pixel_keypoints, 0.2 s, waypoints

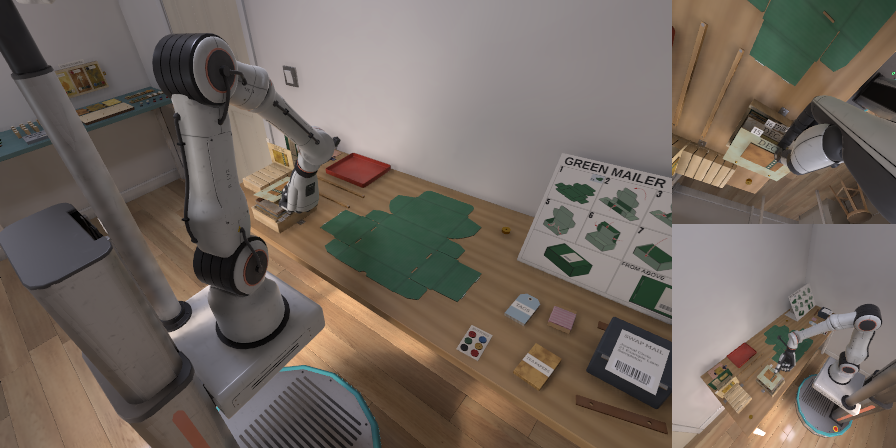R -158 -101 1204, -62 -4 79, 29 91 28, 0, tips 21 60 175, 23 76 178, 9 64 89, -15 61 79, -31 59 72. Base. Camera 749, -10 -79 -60

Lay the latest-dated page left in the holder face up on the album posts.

R471452500450449500452458500t505527489i506471486m500500500r500500499l501500500 B500500500
